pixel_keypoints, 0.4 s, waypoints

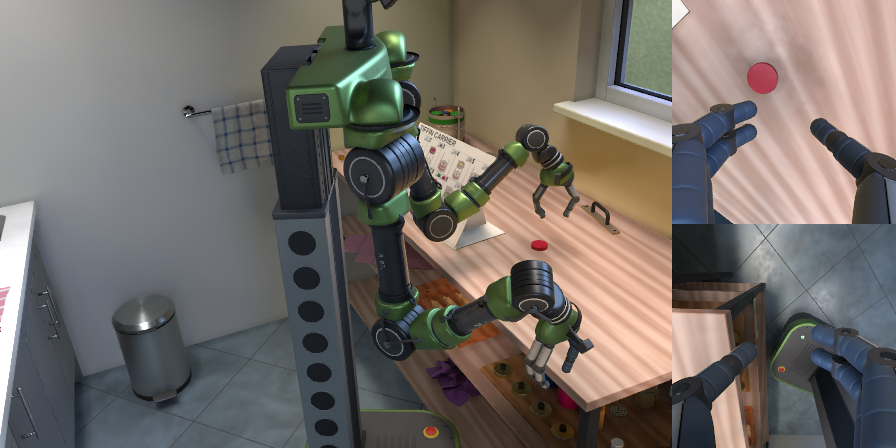R 426 290 1244, 8 89 45, -88 28 -38, 48, tips 0 -33 146, 12 32 146, -12 32 147. L 626 -35 1826, 9 89 45, 97 3 -26, 47, tips 0 33 145, 12 -32 147, -12 -32 147. Base. Camera 1762, -9 -89 -45

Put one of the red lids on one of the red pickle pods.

R720644500729709501701730499t500500500i500500500m500500500 L705443523713499525692499522t500500500i500500500m500500500 B500500500
